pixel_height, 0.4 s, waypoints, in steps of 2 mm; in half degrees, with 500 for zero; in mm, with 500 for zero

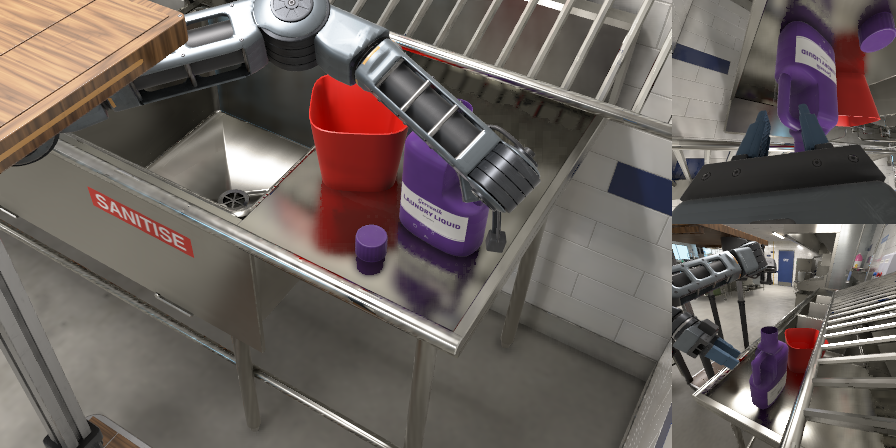R 232 801 872, 9 68 72, -98 20 -6, 42. Camera 1891, 0 72 70, 100 1 0

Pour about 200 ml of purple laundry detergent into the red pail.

R472194530538538505499
